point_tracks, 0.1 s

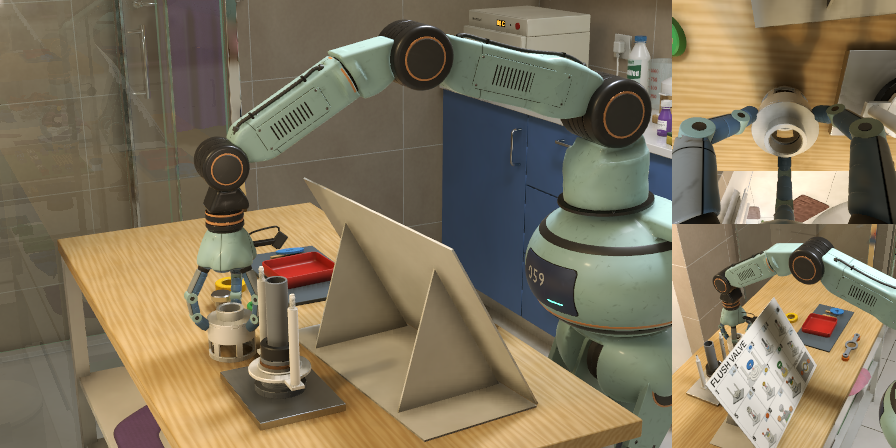R -168 148 1628, 2 95 30, -11 31 -95, 68, tips 0 -40 145, 37 22 146, -36 22 146. Base. Camera 695, -2 -95 -30
0: (225.3, 244.4, 1.591)
1: (235.1, 305.1, 1.669)
2: (223.7, 326.7, 1.586)
3: (0.000, -0.040, 0.145)
4: (0.037, 0.022, 0.146)
5: (-0.036, 0.022, 0.146)
base: (0.000, 0.000, 0.000)

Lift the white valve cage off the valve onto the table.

0: (225.8, 245.0, 1.591)
1: (234.5, 307.5, 1.662)
2: (225.1, 325.3, 1.593)
3: (0.000, -0.001, 0.128)
4: (-0.013, -0.006, 0.114)
5: (0.015, -0.004, 0.114)
